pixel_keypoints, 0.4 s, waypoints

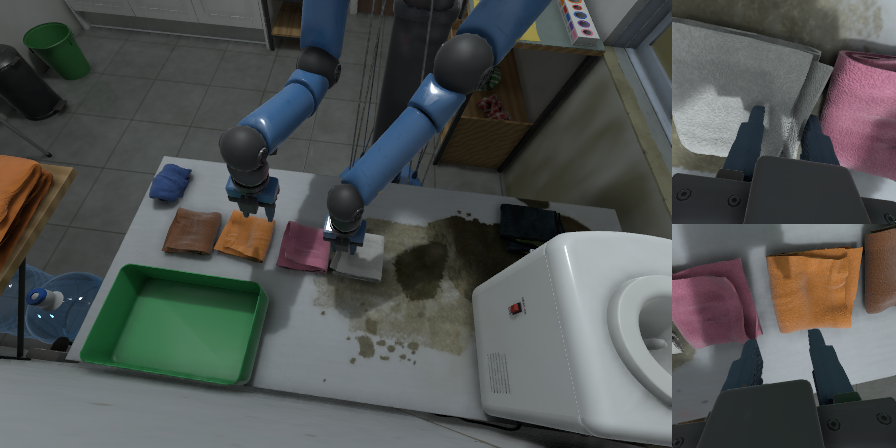R -178 -27 716, -11 44 89, -98 -18 -3, 45. L 22 60 811, 1 46 89, -98 -16 9, 36. Base. Camera 1540, 2 -46 -89

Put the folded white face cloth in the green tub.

R416438500 L505496480 B500500500
